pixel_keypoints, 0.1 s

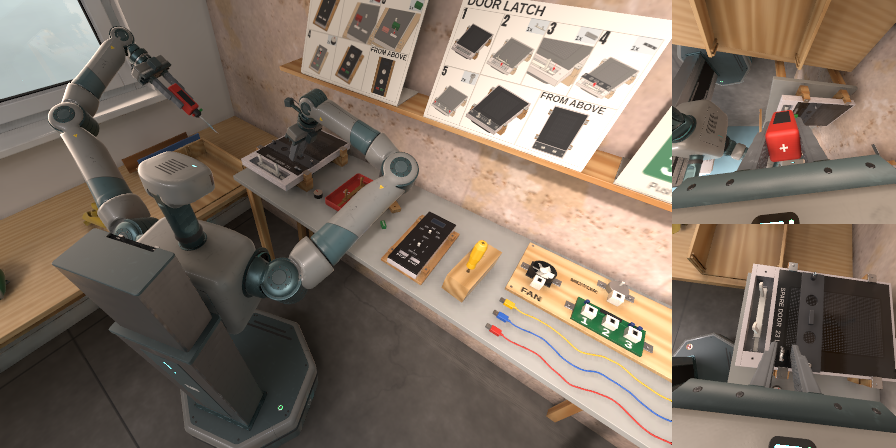R -150 -260 1159, -32 41 85, 67 -54 51, 26. L -567 -458 1153, 66 67 35, 35 -68 64, 42. Base. Camera 1654, 0 -69 -72

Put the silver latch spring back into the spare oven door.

R468364501456401500464393500 L321276500353312496344321503 B500500500
